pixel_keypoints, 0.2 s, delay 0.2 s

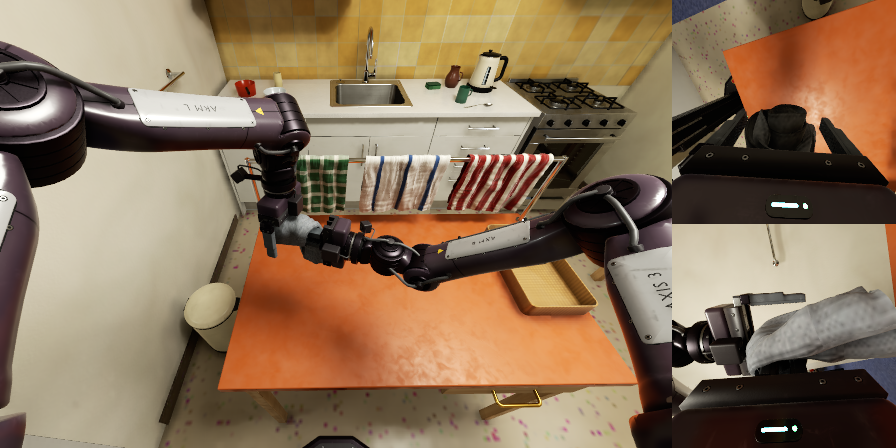R -91 19 593, -95 -22 21, -4 78 63, 12. L -121 28 614, -5 79 61, 31 -57 76, 106. Base. Head 0 46. Camera 1606, 0 -69 -72

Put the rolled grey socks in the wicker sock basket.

R510530500459501496460521503 L446446518458500498435538493 B500500500
